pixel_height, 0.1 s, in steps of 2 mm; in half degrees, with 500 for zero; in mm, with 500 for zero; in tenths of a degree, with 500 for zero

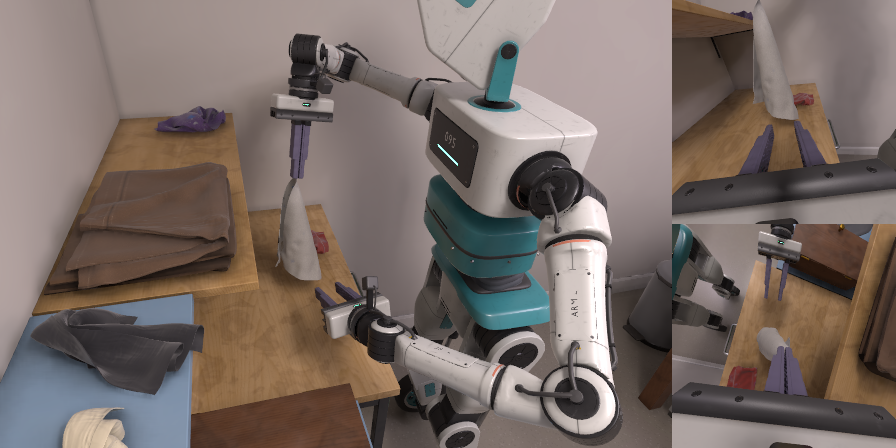R -76 445 880, -8 96 -26, -91 -18 -37, 2. L 3 668 732, -38 35 86, 91 0 41, 38. Base. Camera 1575, 1 55 83, 100 -3 0

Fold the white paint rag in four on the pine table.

R296171565501487503499 L326290454499500500500 B500500500
